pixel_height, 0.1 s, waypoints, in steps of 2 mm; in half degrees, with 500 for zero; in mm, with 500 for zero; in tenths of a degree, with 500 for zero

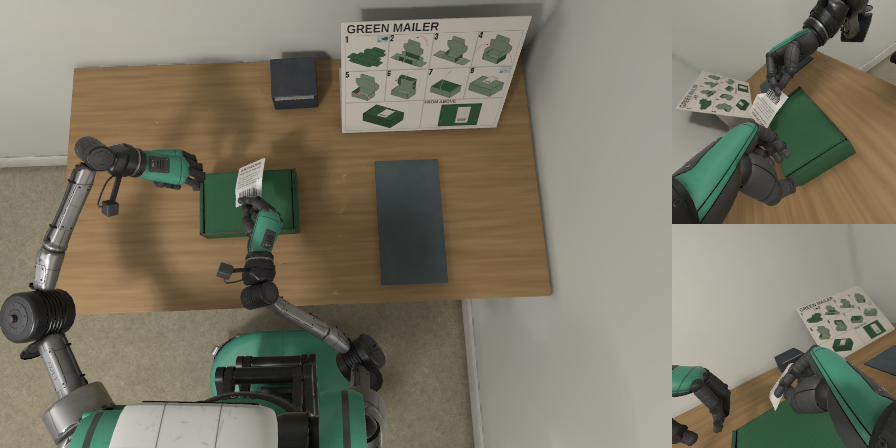R -204 952 228, -56 44 70, 65 -29 70, 0, tips 8 54 118, 19 42 120, 6 46 63, -10 43 56, -22 42 51. L -345 977 268, 0 100 0, -100 0 -6, 26, tips 15 -26 124, 21 -67 126, 4 -67 126, -12 -68 122, -27 -70 109. Base. Camera 1928, 0 98 18, 100 0 0

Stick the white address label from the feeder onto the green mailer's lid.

R242199488490509511501t509506498i501494497m500500500r500500500l500500500 L185185475500499500499t500500500i500501500m500499500r500499500l500501500 B500500500
